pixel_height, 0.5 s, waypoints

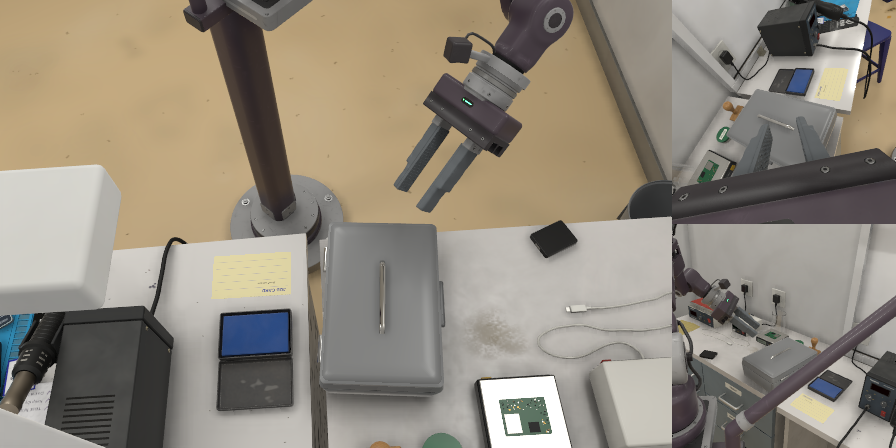R 81 620 400, -55 65 -52, -57 17 81, 36. Camera 824, -3 87 50, 100 4 0

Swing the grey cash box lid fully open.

R483258093497460530500
